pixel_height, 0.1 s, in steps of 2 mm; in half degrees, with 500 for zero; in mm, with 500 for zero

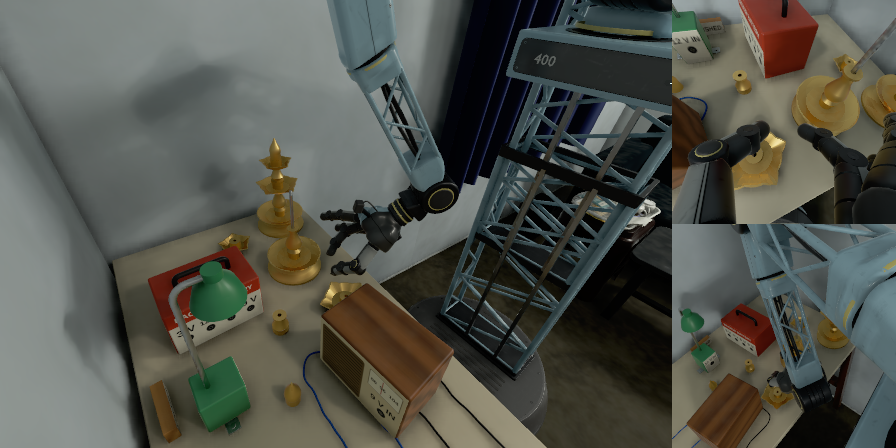R 22 544 577, -73 68 -8, -18 -6 98, 37, tips 0 -31 176, 30 124 157, 0 29 178, -30 125 157. Camera 1415, 2 61 80, 100 -4 0

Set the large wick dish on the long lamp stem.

R346273424498480499499t500500500i500500500m500500500r500500500
